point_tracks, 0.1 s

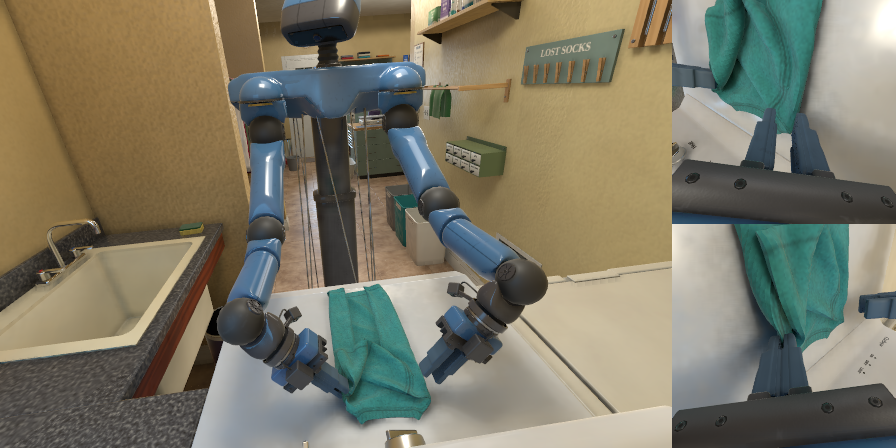R 7 299 572, 73 62 27, 67 -72 -17, 3. L 178 269 571, -57 78 26, 82 52 22, 20. Base. Camera 1478, -7 -91 -40
0: (288.5, 352.0, 0.540)
1: (334.5, 389.2, 0.574)
2: (343.1, 381.2, 0.570)
10: (476.6, 324.0, 0.539)
11: (440.0, 373.8, 0.575)
12: (423.6, 364.7, 0.566)
base: (0.000, 0.000, 0.000)

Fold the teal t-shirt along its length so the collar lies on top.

0: (284.1, 356.2, 0.544)
1: (334.3, 389.9, 0.575)
2: (341.3, 382.4, 0.571)
10: (461.6, 308.5, 0.536)
11: (428.1, 360.0, 0.574)
12: (413.3, 351.9, 0.570)
